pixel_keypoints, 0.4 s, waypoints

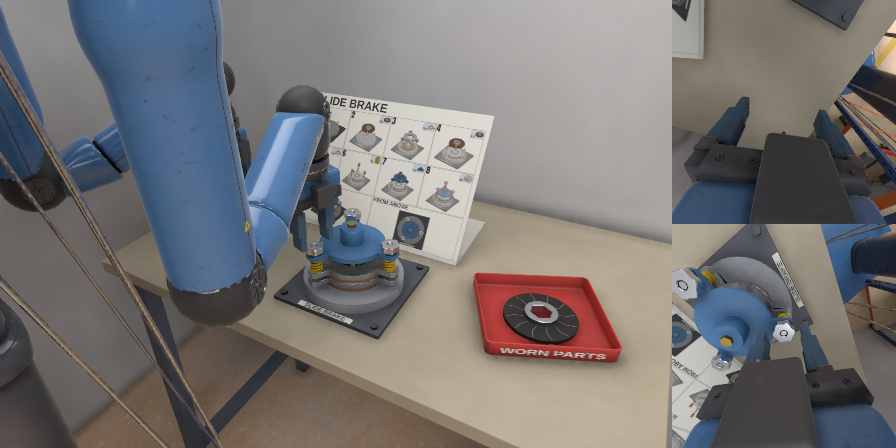R -39 22 835, 4 85 52, -78 35 -51, 45. L -201 -56 945, 4 86 51, -34 50 -80, 94. Base. Camera 586, -4 -85 -52

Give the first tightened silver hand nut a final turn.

R483415470506492496465535446 L387369500 B500500500
